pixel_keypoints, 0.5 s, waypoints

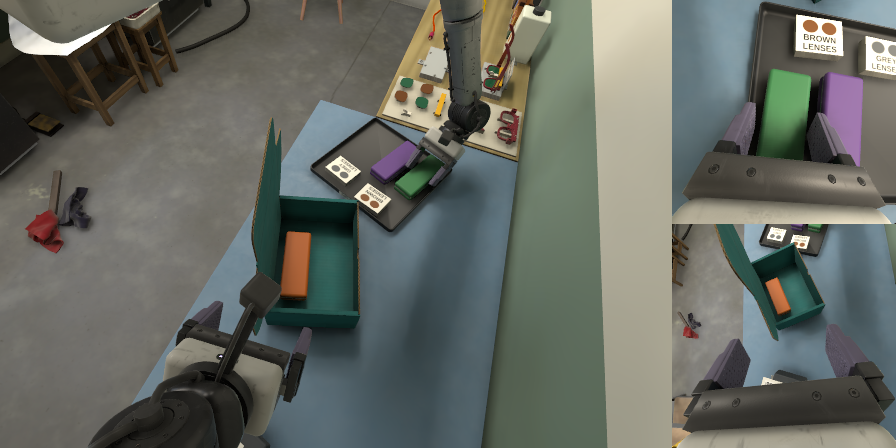R -88 122 395, 13 -22 97, 96 27 -7, 94. L 220 -131 907, -56 77 31, -70 -64 33, 65. Base. Camera 723, 8 -52 -85

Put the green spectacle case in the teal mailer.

R367780499 L616362500573408499597436502 B500500500
